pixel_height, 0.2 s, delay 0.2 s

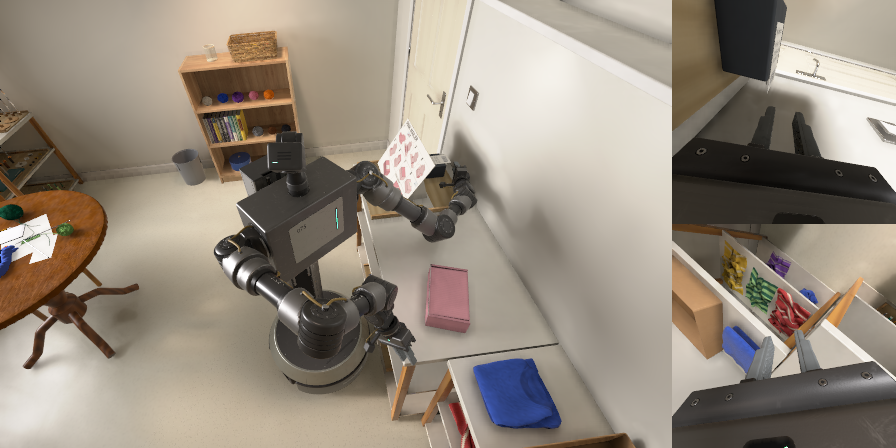R 170 1026 398, 44 82 -37, -63 58 53, 30. L 548 1003 1337, 7 7 100, 0 -100 7, 26. Base. Camera 1127, -4 72 69, 100 5 0

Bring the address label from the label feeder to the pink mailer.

R407357100 L451164097502494489500 B500500500
